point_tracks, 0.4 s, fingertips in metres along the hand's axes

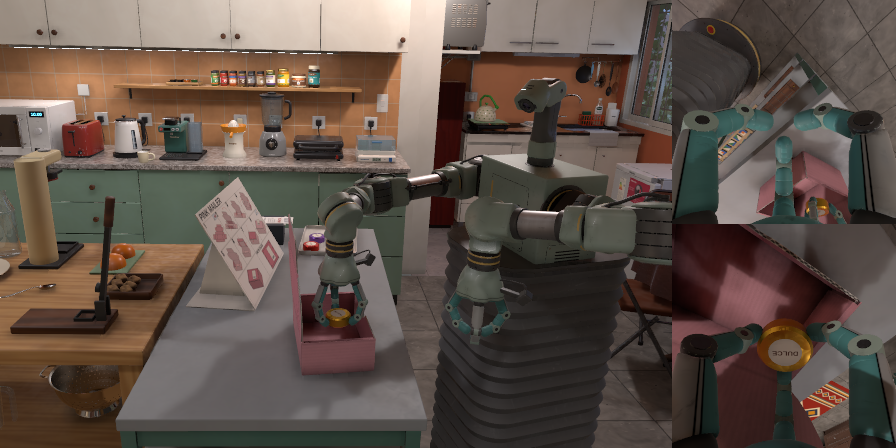R 4 205 1242, -2 95 31, 15 31 -94, 51, tips 0 -33 146, 29 17 146, -29 17 146. L 271 220 1090, -2 95 31, -26 29 -92, 23, tips 0 20 133, 17 -10 133, -17 -10 133. Base. Camera 693, 2 -95 -31
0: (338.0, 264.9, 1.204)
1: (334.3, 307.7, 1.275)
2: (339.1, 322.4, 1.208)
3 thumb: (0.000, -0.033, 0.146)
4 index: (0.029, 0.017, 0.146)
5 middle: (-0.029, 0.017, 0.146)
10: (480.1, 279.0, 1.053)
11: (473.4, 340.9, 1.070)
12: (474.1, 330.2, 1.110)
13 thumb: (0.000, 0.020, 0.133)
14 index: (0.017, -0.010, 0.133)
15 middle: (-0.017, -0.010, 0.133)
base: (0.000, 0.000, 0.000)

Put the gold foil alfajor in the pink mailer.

0: (333.9, 275.3, 1.212)
1: (330.4, 318.7, 1.275)
2: (333.9, 330.8, 1.223)
3 thumb: (0.000, -0.018, 0.141)
4 index: (0.010, 0.006, 0.139)
5 middle: (-0.009, 0.006, 0.139)
10: (480.1, 278.9, 1.054)
11: (473.4, 340.7, 1.070)
12: (474.1, 330.1, 1.111)
13 thumb: (0.000, 0.021, 0.133)
14 index: (0.018, -0.011, 0.133)
15 middle: (-0.017, -0.010, 0.132)
